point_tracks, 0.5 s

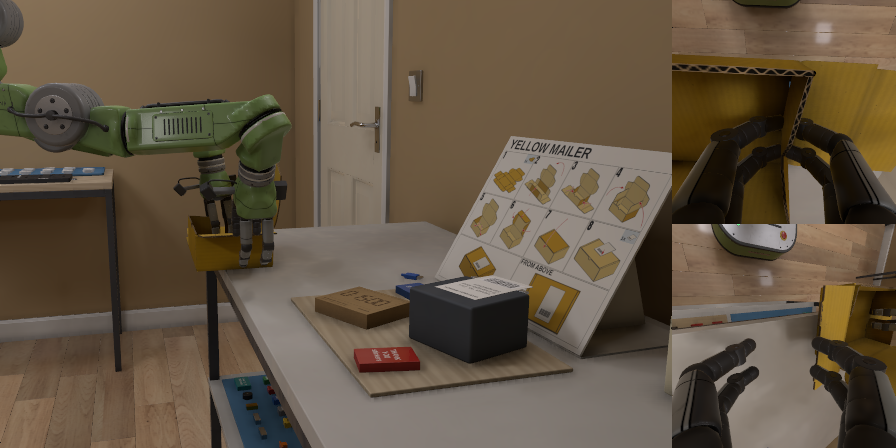R -152 35 1246, -14 76 64, -25 -65 72, 62, tips 18 -39 147, 18 39 147, -18 39 146, -18 -39 146. L -254 27 1589, 13 97 22, -29 -18 94, 0, tips 19 7 146, 18 -6 141, -18 -6 141, -18 7 141. Base. Camera 1123, 0 -98 -18
0: (254.0, 189.8, 1.170)
1: (253.1, 258.7, 1.217)
2: (245.8, 227.8, 1.276)
3: (0.018, -0.039, 0.147)
4: (0.018, 0.039, 0.147)
5: (-0.018, 0.039, 0.146)
6: (-0.018, -0.039, 0.146)
10: (213.9, 183.3, 1.562)
11: (222.1, 234.3, 1.599)
12: (223.3, 236.0, 1.580)
13: (0.019, 0.007, 0.146)
14: (0.018, -0.006, 0.141)
15: (-0.018, -0.006, 0.141)
16: (-0.018, 0.007, 0.141)
base: (0.000, 0.000, 0.000)

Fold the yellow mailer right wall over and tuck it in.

0: (251.6, 178.6, 1.188)
1: (250.6, 247.5, 1.233)
2: (243.6, 218.0, 1.293)
3: (0.018, -0.039, 0.146)
4: (0.018, 0.039, 0.146)
5: (-0.018, 0.042, 0.147)
10: (213.9, 183.8, 1.563)
11: (222.2, 234.8, 1.599)
12: (223.4, 236.5, 1.580)
13: (0.019, -0.010, 0.137)
14: (0.018, 0.011, 0.131)
15: (-0.018, 0.009, 0.132)
16: (-0.018, -0.009, 0.133)
